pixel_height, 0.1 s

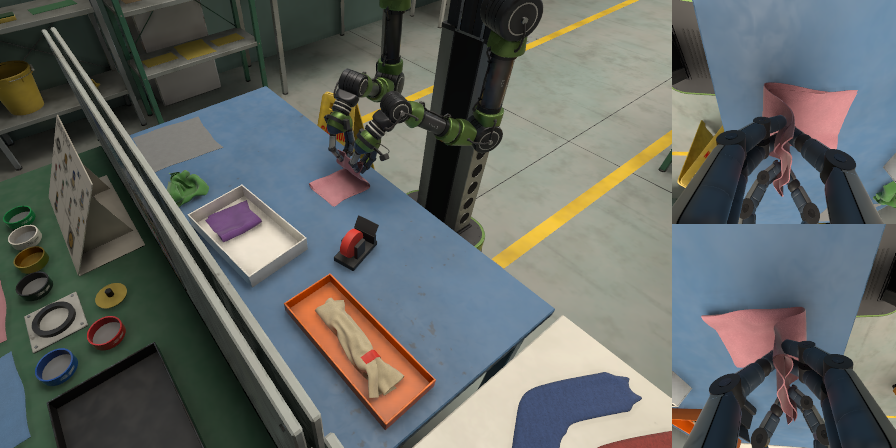R -3 861 1146, 8 97 -25, 79 9 61, 0, tips 0 -9 146, 12 6 147, -12 6 148. L 48 860 1080, -22 97 14, -79 -9 -61, 0, tips 0 7 147, 12 -6 148, -12 -6 148. Base. Camera 944, -2 72 69, 100 3 0

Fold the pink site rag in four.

R337158082511500487500t500512495i500492497m500491496 L353170082510500487500t500488495i500509496m500510496 B500500500
